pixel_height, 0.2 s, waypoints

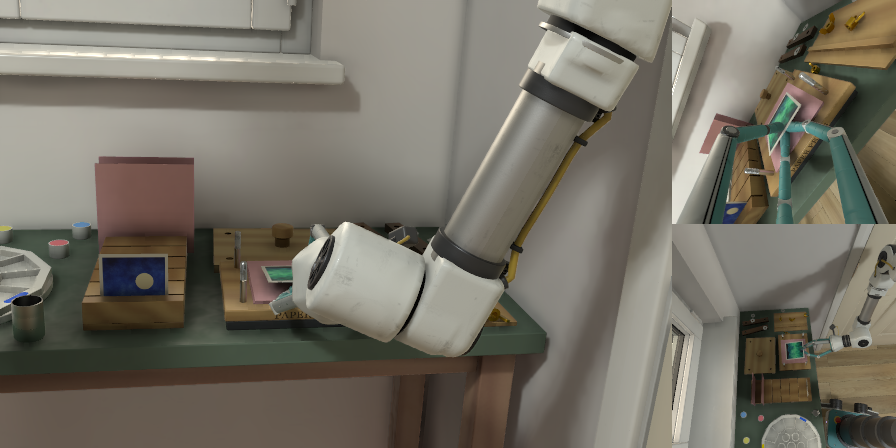R -14 332 827, -16 38 91, 7 93 -37, 2, tips 0 -6 200, 6 6 200, -6 6 200. Base. Camera 380, 2 30 95, 100 -5 0

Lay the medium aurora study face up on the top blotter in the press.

R308280047500500500504t500498500i503501500m498501500 B500500500
